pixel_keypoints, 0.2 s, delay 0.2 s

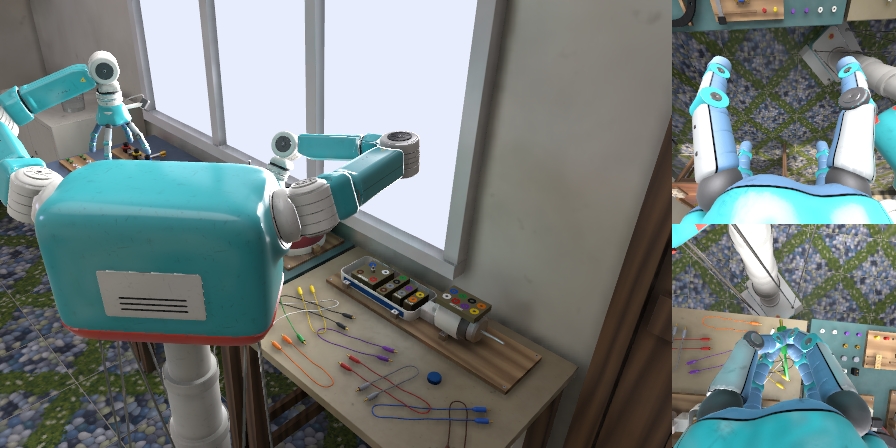R -204 0 1428, -39 92 8, -17 -15 97, 2, tips 0 -3 121, 5 0 124, 0 13 120, -13 0 121. L -566 -195 1467, -2 86 51, 100 4 -4, 126, tips 0 73 123, 73 0 123, 0 -73 123, -73 0 123. Base. Camera 1046, 2 -86 -50

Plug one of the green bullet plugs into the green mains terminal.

R437378460408436470410437465t500527474i459500450m500464466r536500465 L276321500
